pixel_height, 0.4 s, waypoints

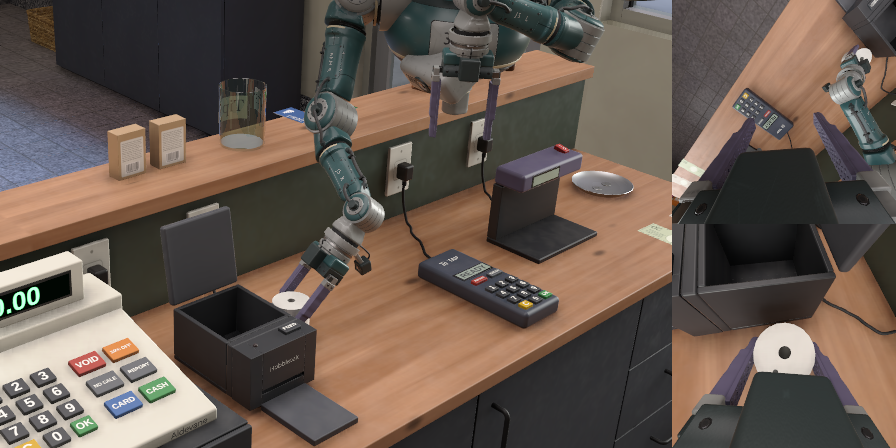R -40 942 1616, -56 77 -31, -48 0 88, 64. L 241 605 1682, 0 100 0, -100 0 1, 80. Camera 990, 2 42 91, 100 -5 0

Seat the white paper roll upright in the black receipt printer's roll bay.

R285307064500499500489 L459130385
